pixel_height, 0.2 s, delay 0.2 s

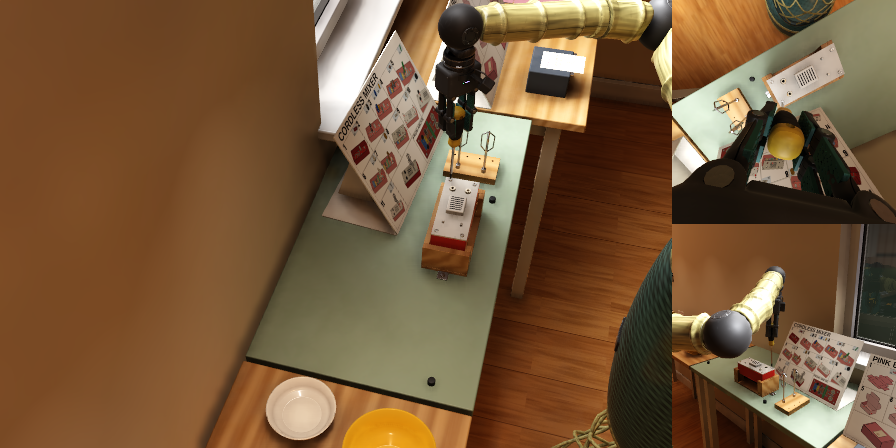R 216 1111 1293, 3 100 -6, -87 0 -49, 31. Base. Camera 1393, -3 74 67, 100 4 0

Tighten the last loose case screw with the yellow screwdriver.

R454123277500424500491 B500500500
